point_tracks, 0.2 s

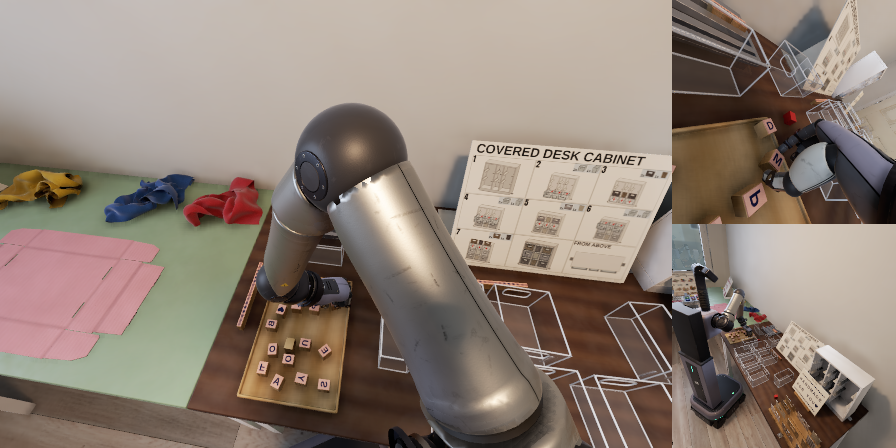R -2 173 622, 3 65 76, 95 -26 18, 17, tips 12 19 104, 13 60 105, 6 36 63, -8 34 55. Base. Head -20 49. Camera 611, 0 -66 -76
0: (331.8, 273.1, 0.530)
1: (326.2, 303.3, 0.618)
2: (341.9, 298.2, 0.625)
3: (0.012, 0.019, 0.104)
4: (0.013, 0.060, 0.105)
5: (0.006, 0.036, 0.063)
6: (-0.008, 0.034, 0.055)
base: (0.000, 0.000, 0.000)
head: (-0.349, 0.856)

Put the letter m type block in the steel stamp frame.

0: (331.7, 273.4, 0.531)
1: (326.1, 303.5, 0.619)
2: (341.8, 298.4, 0.625)
5: (0.005, 0.037, 0.062)
6: (-0.008, 0.033, 0.055)
head: (-0.346, 0.855)
